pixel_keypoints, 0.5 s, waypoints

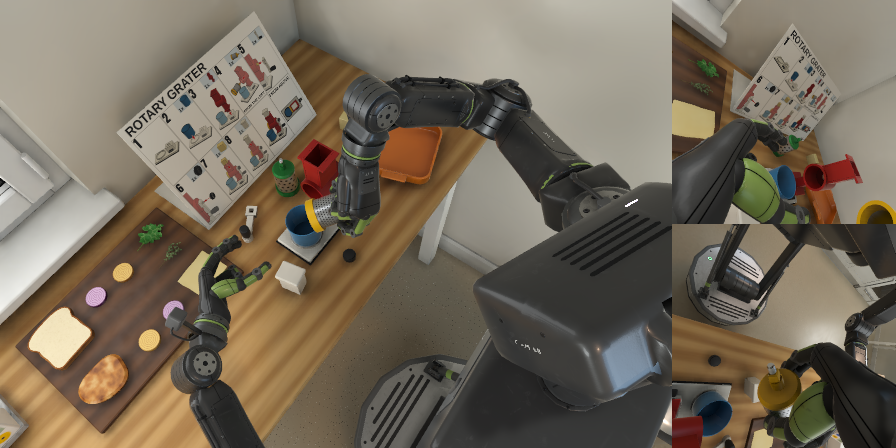R 9 -31 843, -45 22 86, 33 94 -6, 44, tips 16 17 124, 24 75 125, 6 77 125, -10 42 56, -22 42 51. L -162 58 891, 70 -62 37, 69 42 -59, 80, tips 15 1 124, 23 -95 125, 6 -95 125, -10 -40 66, -21 -39 60. Base. Camera 1003, -6 -46 -88

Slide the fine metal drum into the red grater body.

R537462560479470514493502538t502528493i499488497m500484496r500500501l500500500 L359610499428565498396526501t500501500i500500500m500500500r500500500l500500500 B500500500
